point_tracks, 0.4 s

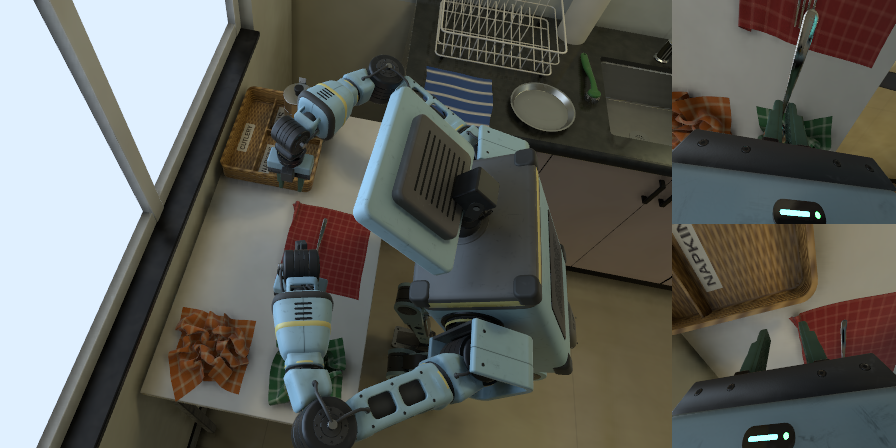R -123 -107 1325, -8 49 87, 98 21 -3, 41. L -85 188 1156, -7 49 87, 98 21 -4, 6. Base. Camera 1183, 7 -50 -87
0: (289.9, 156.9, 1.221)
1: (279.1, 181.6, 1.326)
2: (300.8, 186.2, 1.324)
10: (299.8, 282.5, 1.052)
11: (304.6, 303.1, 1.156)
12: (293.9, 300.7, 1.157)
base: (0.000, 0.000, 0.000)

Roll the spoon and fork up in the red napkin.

0: (289.9, 156.9, 1.222)
1: (279.1, 181.5, 1.327)
2: (300.8, 186.1, 1.325)
10: (305.2, 263.4, 1.081)
11: (309.4, 285.1, 1.185)
12: (299.1, 282.8, 1.186)
